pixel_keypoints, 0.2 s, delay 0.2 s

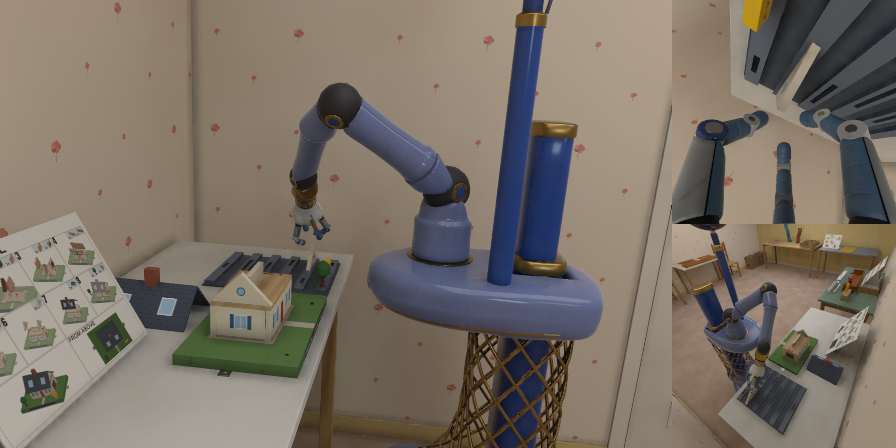R -80 33 1634, 2 63 77, -99 -11 11, 42, tips 0 -29 147, 25 14 146, -25 14 146. Base. Camera 522, 5 -97 -24

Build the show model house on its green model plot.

R470480506484519506461516507t500499500i500500500m500500500 B500500500
